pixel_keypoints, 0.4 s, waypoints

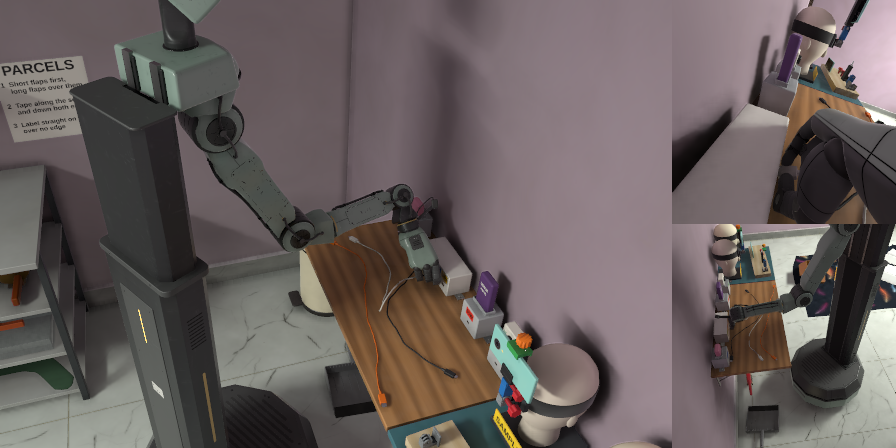R 283 160 1828, 27 75 60, 19 57 -80, 3, tips 18 40 128, 24 70 132, 8 54 76, -14 51 67. Base. Camera 1244, 2 -80 -60

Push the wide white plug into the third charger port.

R590535502597577500598581504t506518492i504481488m500499500r500500500 B500500500
